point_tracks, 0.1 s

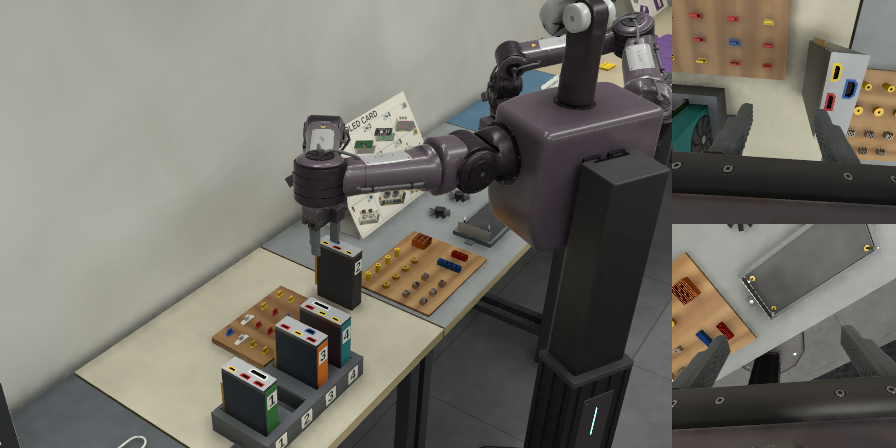R 428 -174 2121, 0 85 53, 91 -23 36, 110. L -25 45 1841, 0 85 53, 60 -42 68, 60. Base. Camera 1221, 0 -85 -53
0: (501.3, 116.0, 2.057)
1: (475.7, 162.4, 2.097)
2: (516.5, 152.8, 2.144)
10: (324.0, 197.6, 1.777)
11: (334.8, 235.1, 1.868)
12: (313.6, 250.4, 1.814)
base: (0.000, 0.000, 0.000)

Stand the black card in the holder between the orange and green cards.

0: (501.3, 116.1, 2.057)
1: (475.7, 162.5, 2.098)
2: (516.5, 152.9, 2.144)
10: (326.6, 196.1, 1.787)
11: (337.0, 233.3, 1.879)
12: (316.5, 248.7, 1.824)
